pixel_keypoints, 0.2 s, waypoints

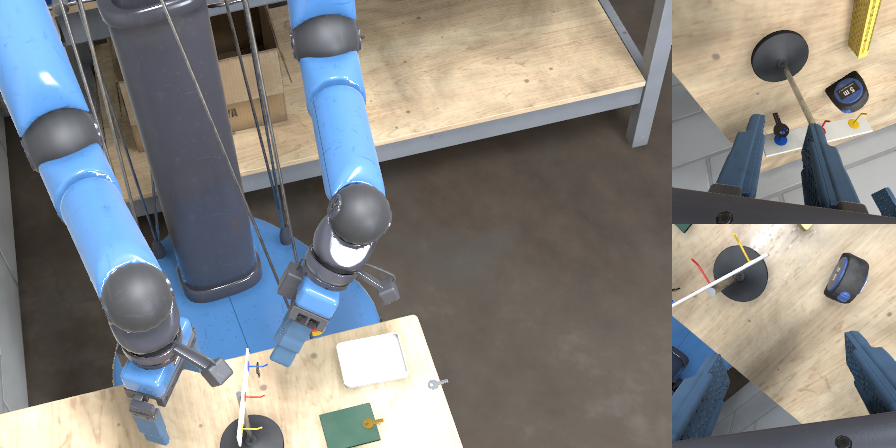R -200 214 1378, 6 61 79, -31 76 -56, 94. L -67 160 1474, -43 78 46, -6 48 -87, 32. Camera 1433, -6 -61 -79

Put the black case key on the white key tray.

R320682500 L483583502443700503447669500
